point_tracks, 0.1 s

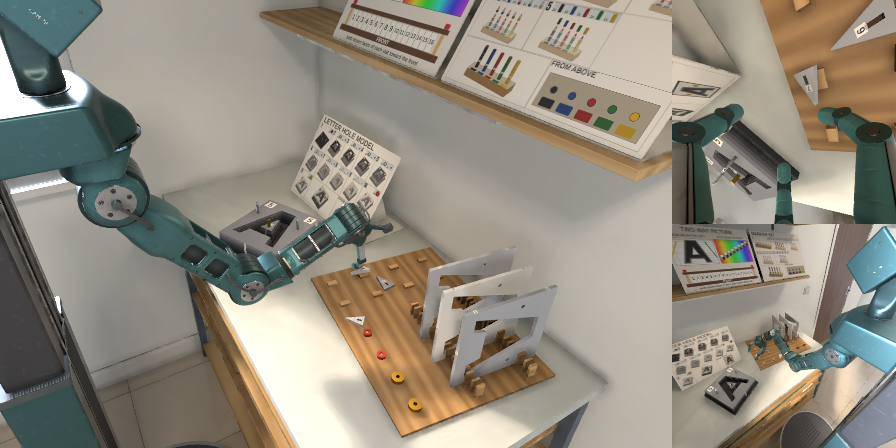R 25 69 1321, -16 54 82, -48 68 -55, 96, tips 0 -61 153, 46 27 153, -48 28 153. Base. Camera 1713, 1 -83 -55
0: (352.6, 224.4, 1.223)
1: (353.9, 233.3, 1.353)
2: (333.9, 263.4, 1.290)
3: (0.000, -0.061, 0.153)
4: (0.046, 0.027, 0.153)
5: (-0.048, 0.028, 0.153)
base: (0.000, 0.000, 0.000)

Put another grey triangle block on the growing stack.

0: (367.7, 225.9, 1.223)
1: (368.6, 242.9, 1.343)
2: (353.4, 267.1, 1.282)
3: (0.000, -0.053, 0.153)
4: (0.036, 0.021, 0.149)
5: (-0.038, 0.022, 0.152)
